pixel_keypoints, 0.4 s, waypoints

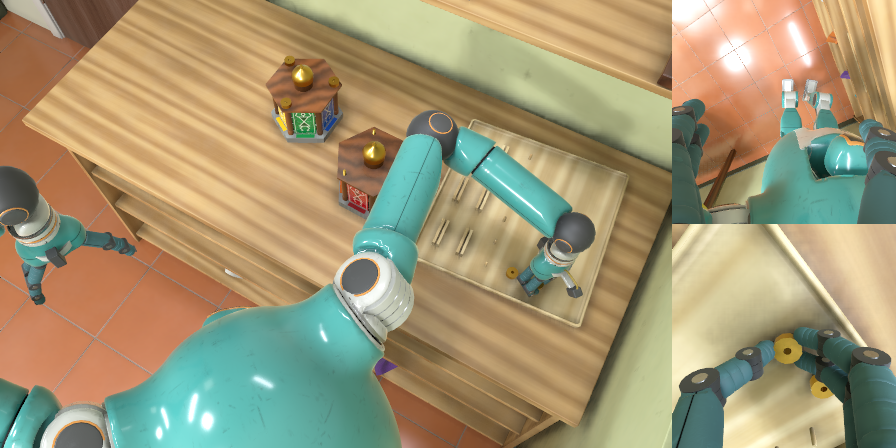R 424 121 1306, 4 45 89, -90 39 -16, 14, tips 0 -15 145, 12 16 146, -12 16 146. L -392 71 966, 3 45 89, 88 -43 19, 126, tips 0 75 145, 12 -74 147, -12 -74 147. Base. Camera 1257, -3 -45 -89

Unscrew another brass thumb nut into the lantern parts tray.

R717551500709579500693591499t500499500i500502500m500502500 L213517500 B500500500
